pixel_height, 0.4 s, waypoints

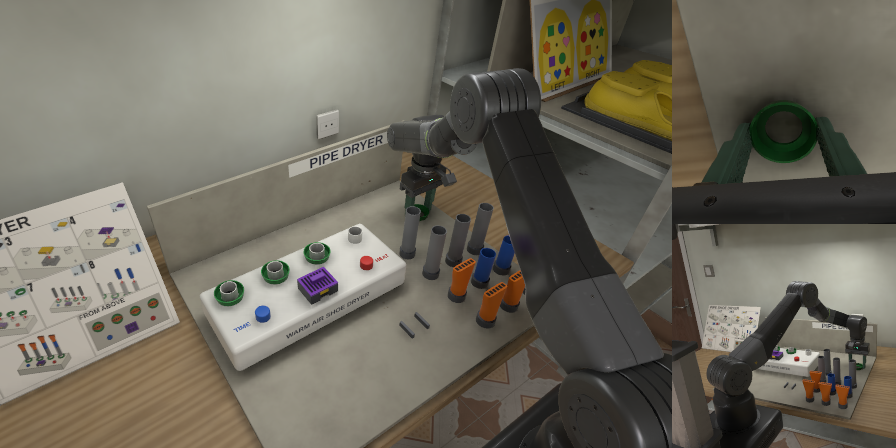R 218 714 928, -1 100 -1, -83 -1 -56, 56. Base. Camera 743, 0 63 77, 100 0 0

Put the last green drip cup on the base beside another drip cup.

R414198074500500500495
